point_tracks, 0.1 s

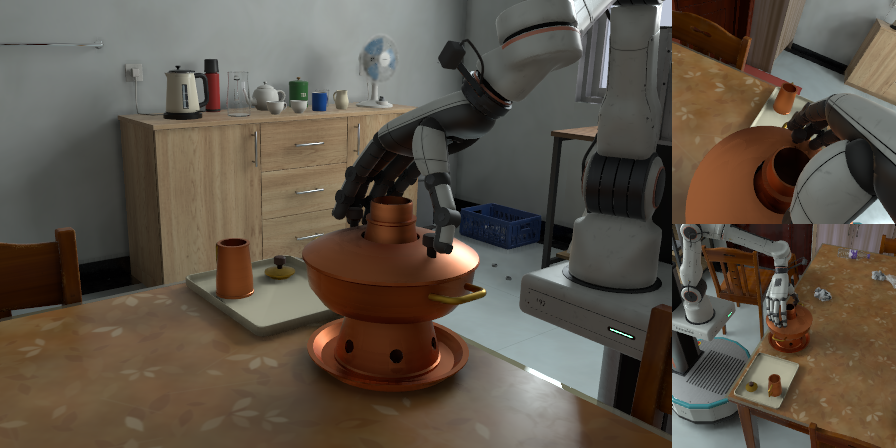R 69 5 866, -25 96 8, -60 -22 77, 136, tips 24 -30 167, 32 160 171, 3 161 173, -18 153 172, -40 150 143. Base. Camera 1181, 1 -96 -26
0: (412.5, 136.3, 0.856)
1: (431.1, 241.0, 0.806)
2: (351.4, 213.8, 0.927)
3: (0.024, -0.030, 0.167)
4: (0.032, 0.160, 0.171)
5: (0.003, 0.161, 0.173)
6: (-0.018, 0.153, 0.172)
7: (-0.040, 0.150, 0.143)
base: (0.000, 0.000, 0.000)

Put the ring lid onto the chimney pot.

0: (412.1, 136.1, 0.857)
1: (430.9, 240.5, 0.806)
2: (351.4, 214.0, 0.927)
3: (0.021, -0.033, 0.165)
4: (0.032, 0.162, 0.169)
5: (0.004, 0.163, 0.171)
6: (-0.018, 0.155, 0.170)
7: (-0.040, 0.152, 0.142)
